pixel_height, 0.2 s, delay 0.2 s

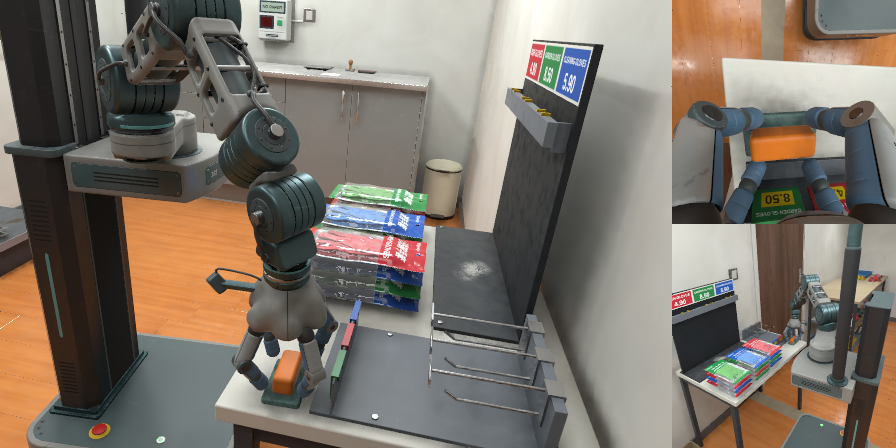R -39 458 559, 2 99 14, 81 -10 58, 67, tips 0 -43 158, 43 0 158, 0 43 158, -43 0 158. Base. Camera 489, 3 38 92, 100 -7 0

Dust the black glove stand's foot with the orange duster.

R287365031500500500462t500521500i478500500m500478500r522500500 B500500500
